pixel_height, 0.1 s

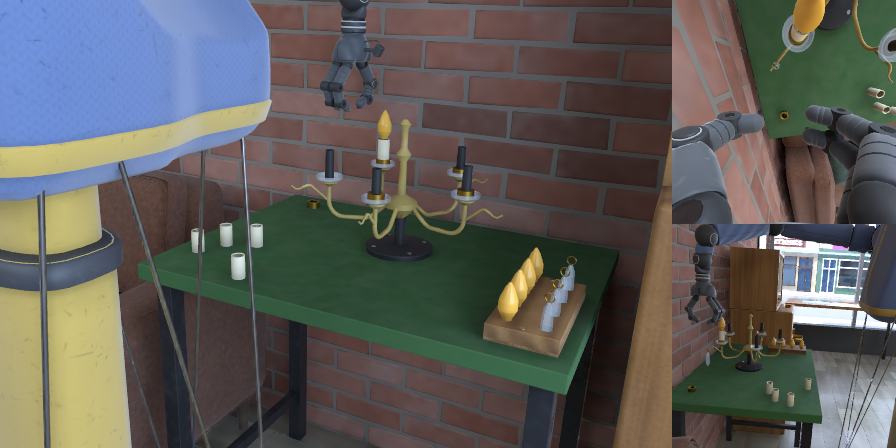R 41 247 1641, -1 100 -1, -65 -1 -76, 48, tips 0 -36 159, 15 34 160, -15 34 161. Base. Camera 520, 1 32 95, 100 -2 0

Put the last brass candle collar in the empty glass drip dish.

R335120237501503500500t500500500i500500500m500500500 B500500500
